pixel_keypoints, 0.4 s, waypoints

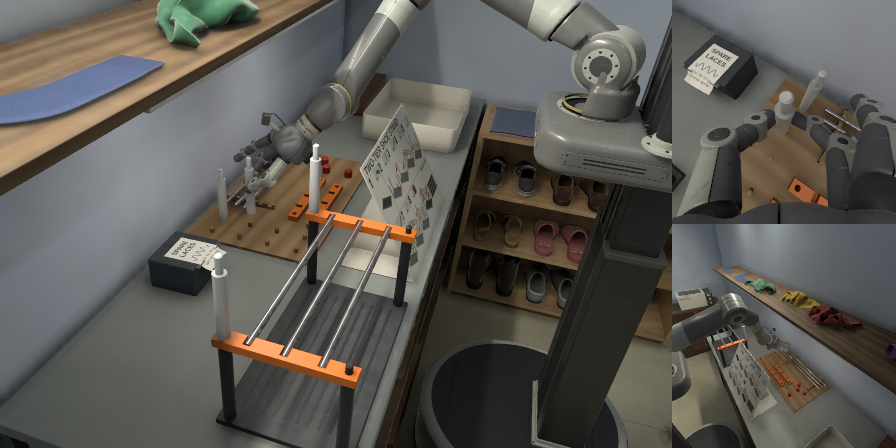R -202 -104 1377, -73 64 23, -21 -54 82, 17, tips 0 -22 176, 30 95 176, 0 18 178, -30 100 175. Base. Camera 820, 5 -84 -54

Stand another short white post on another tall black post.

R457355394423420397420414390t500506497i500501499m500489496r500500500 B500500500
